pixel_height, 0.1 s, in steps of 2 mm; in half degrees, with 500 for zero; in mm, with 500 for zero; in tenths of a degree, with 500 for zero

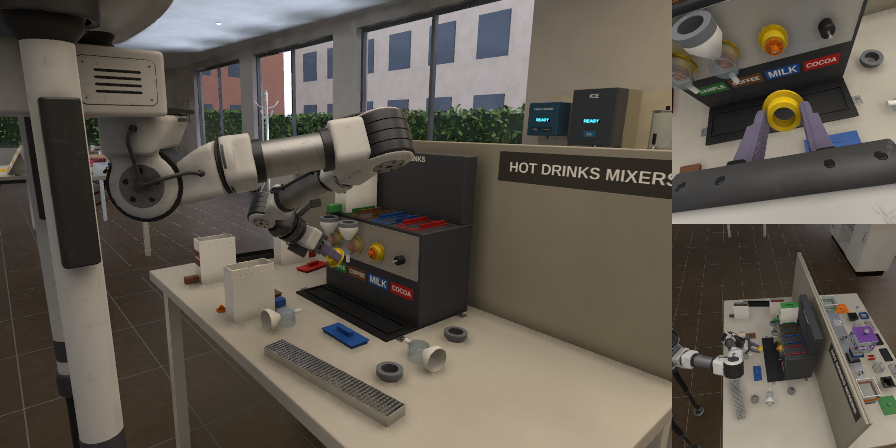R -12 314 1078, 65 59 49, 60 0 -80, 37. Base. Camera 1246, 0 21 98, 100 0 0

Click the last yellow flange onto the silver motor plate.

R334255464503500496463 B500500500
